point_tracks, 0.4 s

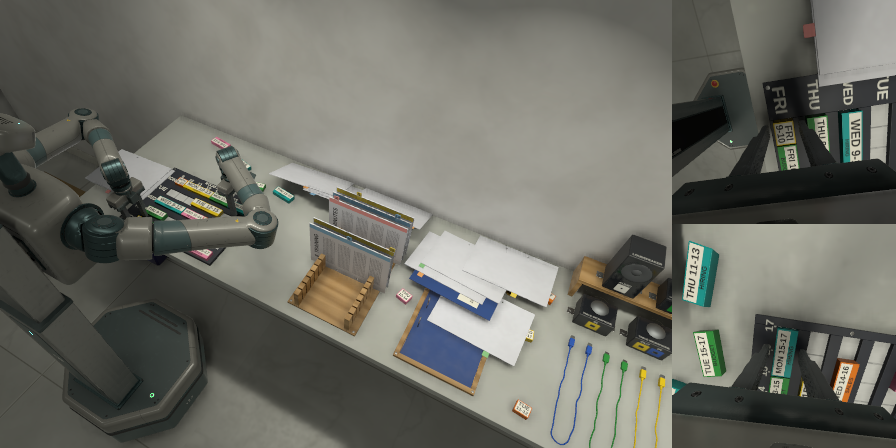R -383 -68 1800, -2 63 77, -47 68 -57, 54. L -759 -19 1750, -2 63 78, 48 -67 56, 54. Base. Camera 1387, 2 -63 -77
0: (233.1, 184.5, 1.707)
1: (243.3, 199.8, 1.821)
2: (232.2, 212.0, 1.779)
10: (126.7, 197.1, 1.657)
11: (144.0, 211.8, 1.771)
12: (130.1, 224.7, 1.730)
base: (0.000, 0.000, 0.000)

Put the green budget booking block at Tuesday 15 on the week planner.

0: (231.8, 180.1, 1.689)
1: (242.2, 195.6, 1.803)
2: (231.2, 208.1, 1.761)
10: (124.6, 192.3, 1.639)
11: (142.1, 207.4, 1.753)
12: (128.1, 220.4, 1.711)
